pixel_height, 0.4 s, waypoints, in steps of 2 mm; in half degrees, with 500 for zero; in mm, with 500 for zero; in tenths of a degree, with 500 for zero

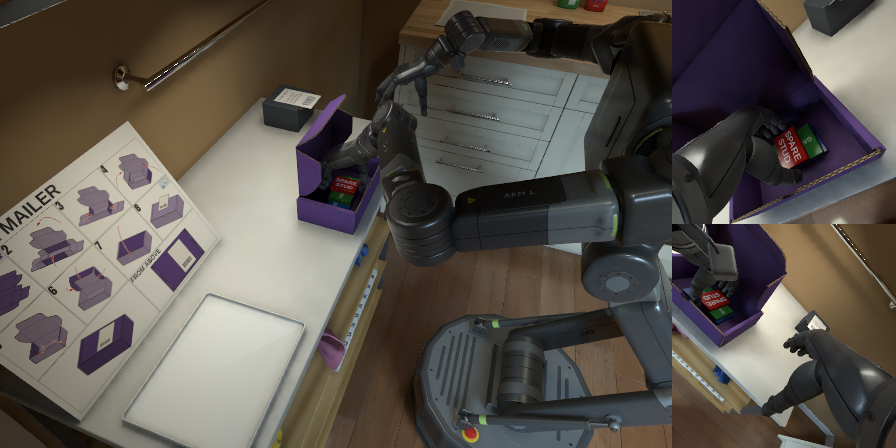R 178 581 1002, -5 100 0, -99 -5 10, 96, tips 15 -9 124, 21 102 125, 4 103 126, -13 103 121, -27 101 104. L 33 674 817, 1 100 0, 94 -1 -35, 69, tips 15 -4 125, 21 -89 125, 4 -89 125, -12 -89 122, -27 -88 110. Base. Camera 1539, 1 70 71, 100 -2 0

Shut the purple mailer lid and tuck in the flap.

R391111475477498493499t500501500i500500500m500500500r500500500l499502500 L364161478502503506501t500500500i500501500m500501500r500500500l500497499 B500500500
